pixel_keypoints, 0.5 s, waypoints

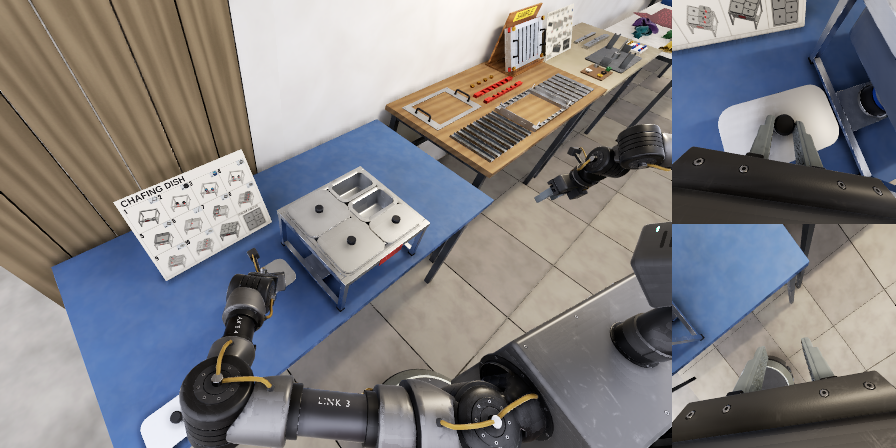R 675 -86 1004, -15 36 92, 96 -16 22, 48. L -209 166 946, -15 6 99, 98 -9 16, 27. Base. Camera 987, 7 -62 -78

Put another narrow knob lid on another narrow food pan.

R740431500 L441530418448528427436530429 B500500500
